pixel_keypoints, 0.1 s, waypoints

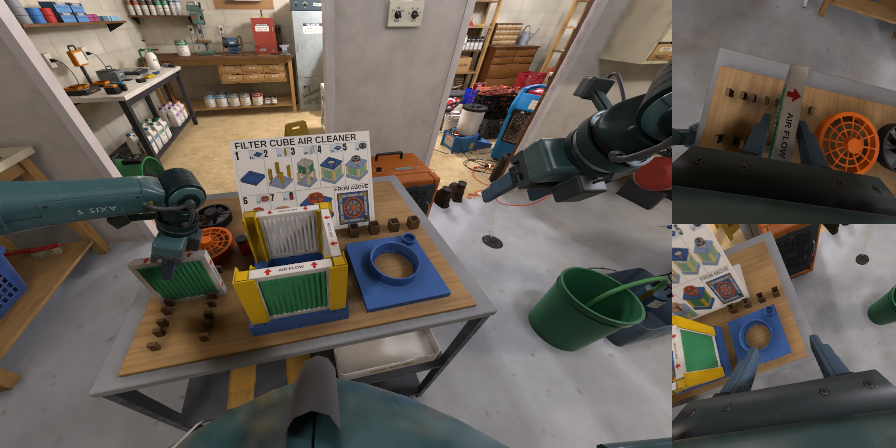R 292 -50 392, -3 26 96, 100 -4 4, 70. L -362 93 522, -45 73 52, -19 -65 74, 37. Base. Head -4 41. Camera 549, 0 -75 -66

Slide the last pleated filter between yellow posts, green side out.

R750394501648455502701452499 L341504498338552487332572514 B500500500 E499500
